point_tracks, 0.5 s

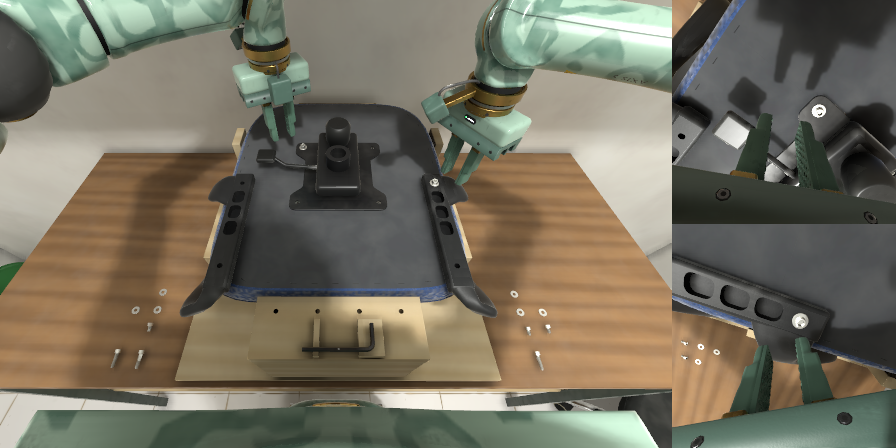R 201 -89 468, 0 59 81, -54 -68 50, 23. L -102 -177 527, 0 59 81, 89 -37 27, 23. Base. Head 0 54. Camera 1385, 0 -58 -81
0: (485.7, 103.6, 0.371)
1: (464.4, 177.8, 0.457)
2: (445.3, 162.9, 0.478)
10: (269.1, 63.0, 0.430)
11: (291.9, 126.6, 0.533)
12: (270.6, 133.1, 0.521)
base: (0.000, 0.000, 0.000)
head: (0.001, 0.948)

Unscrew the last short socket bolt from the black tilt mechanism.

0: (462.0, 117.2, 0.396)
1: (443.9, 185.7, 0.482)
2: (429.7, 169.8, 0.505)
10: (295.2, 82.1, 0.476)
11: (312.2, 138.2, 0.577)
12: (291.8, 141.9, 0.570)
